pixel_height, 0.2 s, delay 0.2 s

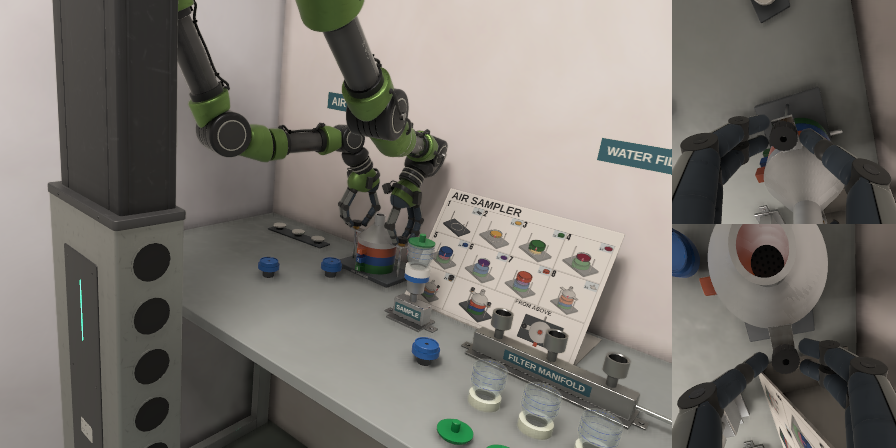R 215 455 1380, 5 100 4, 75 -6 66, 29, tips 0 -24 145, 12 23 146, -12 22 146. L 102 455 1494, -6 100 -2, 93 6 37, 29, tips 0 24 145, 12 -22 146, -12 -22 146. Base. Camera 582, 3 30 95, 100 -9 0

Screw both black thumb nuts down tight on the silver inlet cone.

R401236128500500500492t500504500i500495500m500496500 L357220126500500500493t500496500i500504500m500504500 B500500500
